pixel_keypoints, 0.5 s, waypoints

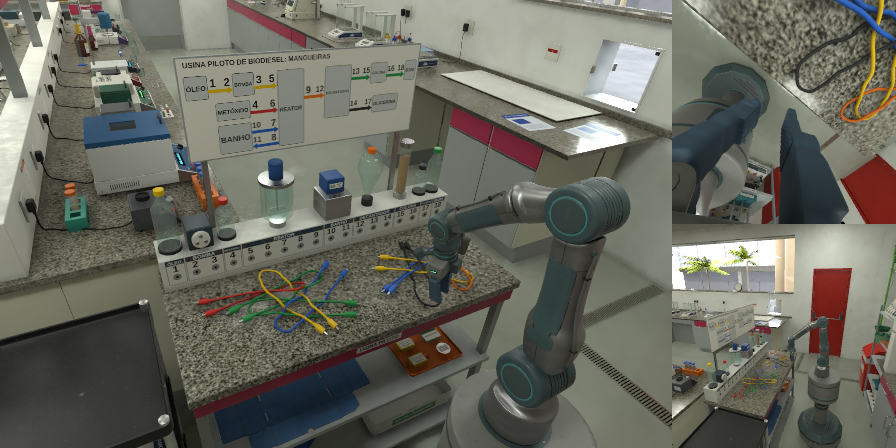R 314 193 1263, 10 77 62, 62 -54 57, 30. Base. Camera 962, 4 -83 -55

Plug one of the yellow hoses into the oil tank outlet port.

R607552500600604500609588500 B512571500
